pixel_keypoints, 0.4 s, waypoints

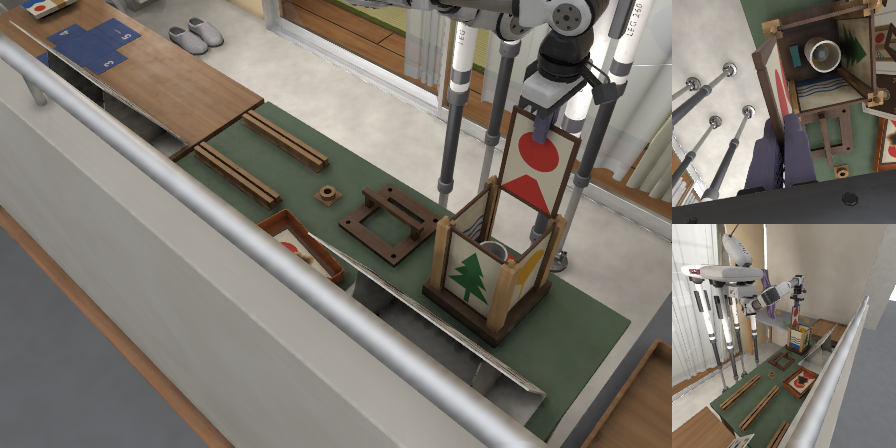R 329 -145 984, 5 64 77, -72 56 -41, 4. Base. Camera 1060, -5 -64 -76

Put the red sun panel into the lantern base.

R705364598693436588688444591 B500500500
